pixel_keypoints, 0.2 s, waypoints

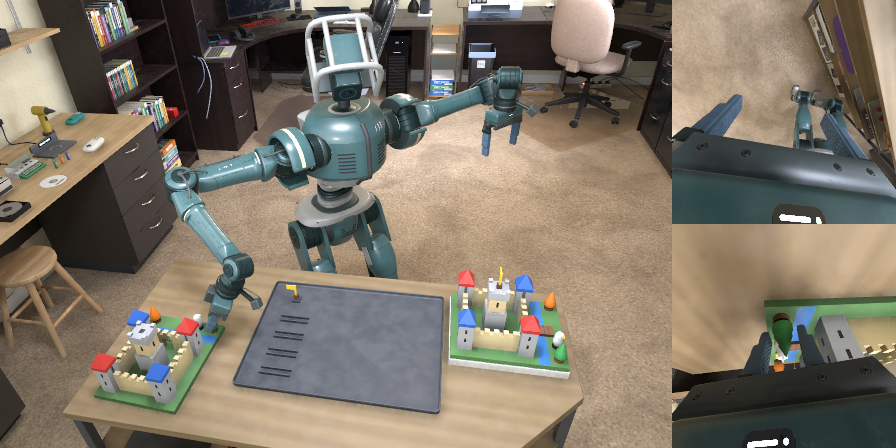R -336 262 1338, -45 74 50, 1 56 -83, 36. L 496 -237 1510, 6 82 57, -83 35 -42, 110. Base. Camera 1006, -5 -82 -57

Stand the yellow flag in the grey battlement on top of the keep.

R388580483375615484371638483 L666326500 B500500500
